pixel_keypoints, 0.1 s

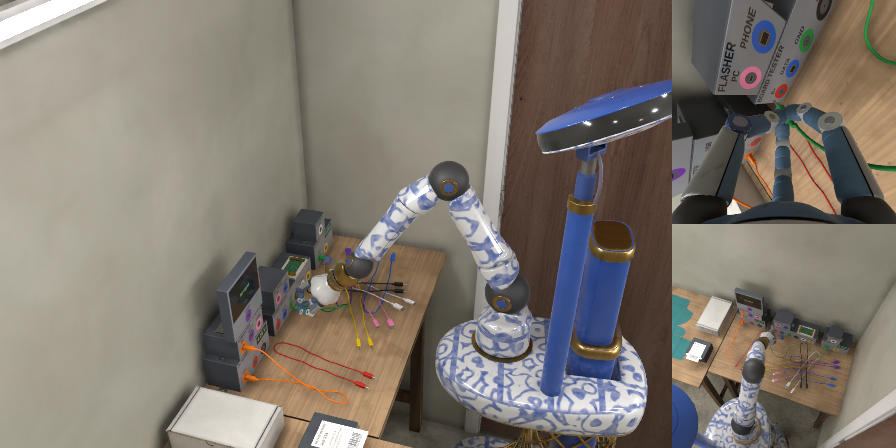R -94 229 1962, -61 49 62, 69 72 11, 2, tips 0 -4 144, 10 3 146, -11 4 146. Base. Camera 2189, -4 -84 -54

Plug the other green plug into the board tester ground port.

R498589528469607528475619528t500505497i476495485m524494485 B500500500
